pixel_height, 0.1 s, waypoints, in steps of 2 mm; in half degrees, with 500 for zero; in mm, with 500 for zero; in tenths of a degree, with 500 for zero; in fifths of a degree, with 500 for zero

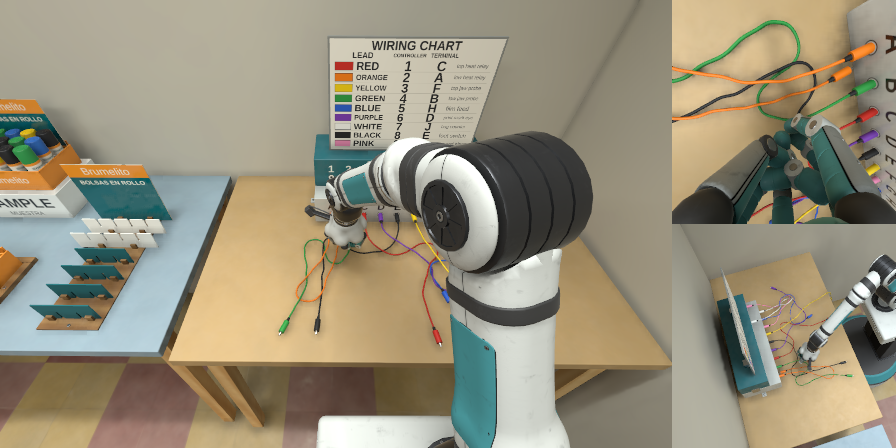R 28 650 567, 2 97 25, 97 -8 21, 17, tips 0 25 106, 14 -5 146, 9 11 147, 4 -10 126, 23 9 79. Base. Head 0 45. Camera 1557, 0 71 71, 100 0 0

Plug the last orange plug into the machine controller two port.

R345245452501499500508t500503493i500500500m500500500r508494489l498497514 B500500500 E498502
